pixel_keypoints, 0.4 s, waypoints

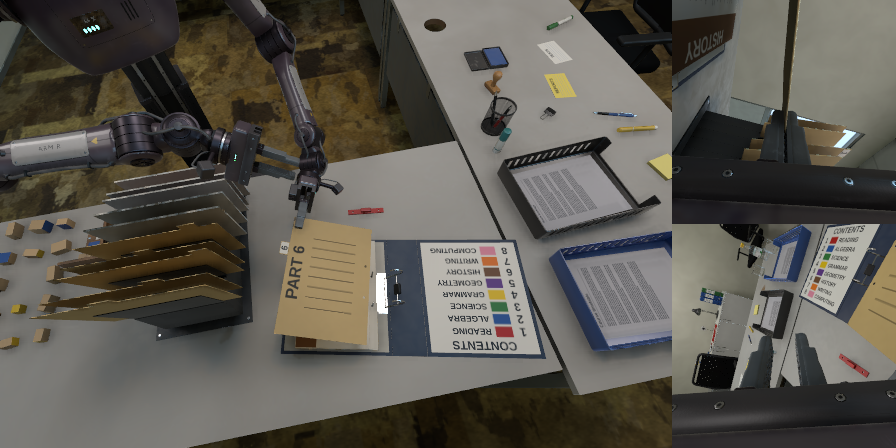R -90 -113 647, 94 25 24, -34 76 55, 22. L -96 3 833, -13 86 -48, 18 -46 -87, 1. Base. Camera 1616, -5 -45 -89

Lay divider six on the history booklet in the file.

R395388500 L468458516460511523459515515 B500500500
